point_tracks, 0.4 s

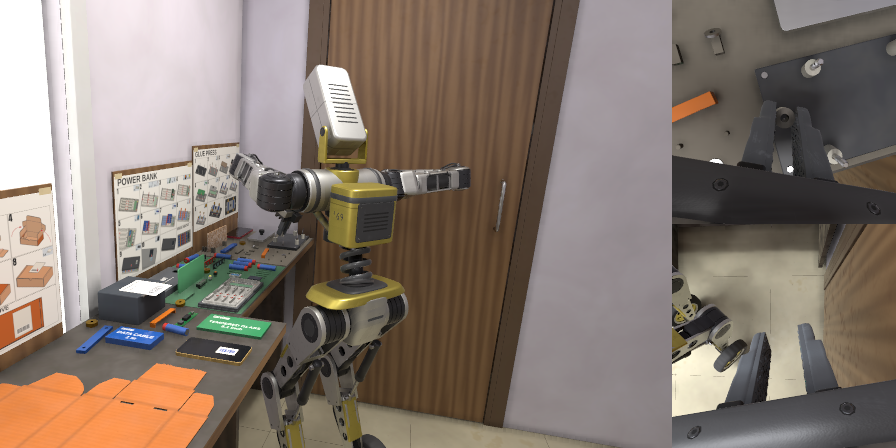R 104 -9 1793, -50 85 18, -4 -23 97, 25. L -219 31 1764, -41 79 45, 60 -14 79, 15. Base. Camera 515, 7 -97 -23
0: (375.4, 195.7, 1.772)
1: (360.9, 222.1, 1.772)
2: (359.9, 219.6, 1.815)
10: (291.6, 206.6, 1.710)
11: (283.8, 230.0, 1.778)
12: (277.7, 231.3, 1.750)
base: (0.000, 0.000, 0.000)

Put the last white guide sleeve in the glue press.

0: (375.4, 195.7, 1.772)
1: (360.9, 222.1, 1.771)
2: (359.9, 219.6, 1.815)
10: (293.2, 208.5, 1.715)
11: (284.8, 231.8, 1.781)
12: (279.8, 232.9, 1.759)
